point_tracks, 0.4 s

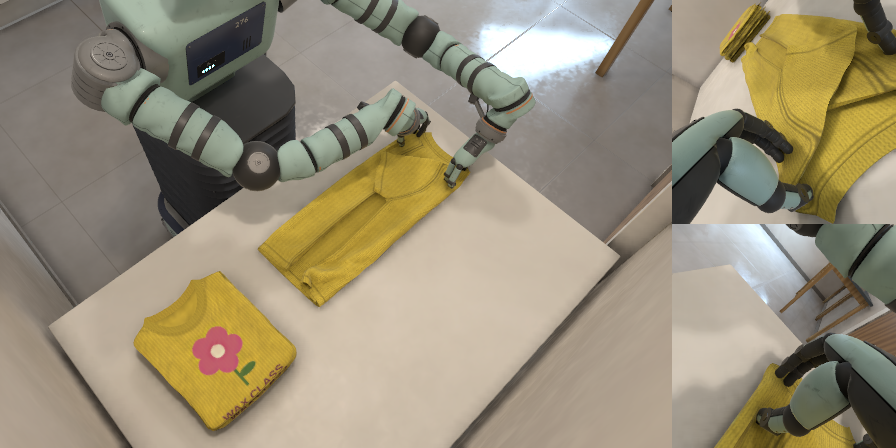R 169 -201 1242, -2 47 88, 72 -60 34, 35, tips 12 16 104, 17 63 105, 4 63 105. L 270 -111 1196, -3 49 87, 69 -62 37, 35, tips 13 -15 104, 18 -63 105, 4 -63 105. Base. Camera 996, 4 -49 -87
0: (416.3, 101.0, 1.136)
1: (400.1, 142.4, 1.233)
2: (416.3, 129.4, 1.251)
3: (0.012, 0.016, 0.104)
4: (0.017, 0.063, 0.105)
5: (0.004, 0.063, 0.105)
10: (469.8, 139.7, 1.091)
11: (463.7, 166.0, 1.206)
12: (448.7, 180.6, 1.186)
13: (0.013, -0.015, 0.104)
14: (0.018, -0.063, 0.105)
15: (0.004, -0.063, 0.105)
base: (0.000, 0.000, 0.000)

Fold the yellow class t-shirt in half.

0: (415.6, 102.5, 1.137)
1: (403.7, 140.3, 1.238)
2: (411.5, 134.0, 1.247)
3: (0.015, 0.039, 0.098)
4: (0.017, 0.047, 0.102)
5: (0.004, 0.055, 0.103)
10: (468.7, 141.5, 1.093)
11: (458.7, 171.3, 1.203)
12: (452.0, 178.0, 1.193)
13: (0.015, -0.041, 0.098)
14: (0.017, -0.047, 0.101)
15: (0.004, -0.055, 0.103)
